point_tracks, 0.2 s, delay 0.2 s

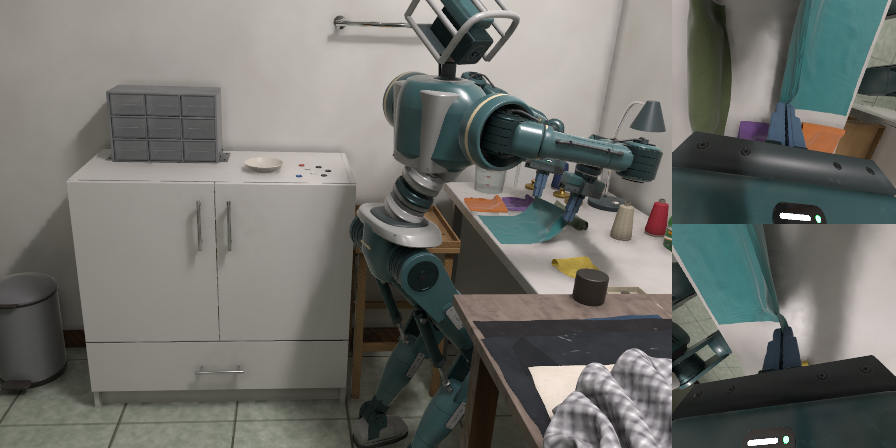R 666 -22 1761, -27 91 31, 96 23 16, 2. L 647 -99 1974, -22 97 9, -97 -21 -13, 1. Base. Camera 1416, 4 -94 -35
0: (584.1, 176.3, 1.723)
1: (564.1, 214.6, 1.759)
2: (570.9, 216.4, 1.762)
10: (546.0, 155.5, 1.963)
11: (533.4, 191.4, 1.972)
12: (539.6, 192.9, 1.975)
base: (0.000, 0.000, 0.000)

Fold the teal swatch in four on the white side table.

0: (596.1, 179.6, 1.729)
1: (576.6, 217.9, 1.766)
2: (582.8, 219.4, 1.769)
10: (557.0, 158.7, 1.969)
11: (544.6, 194.5, 1.979)
12: (550.4, 195.8, 1.981)
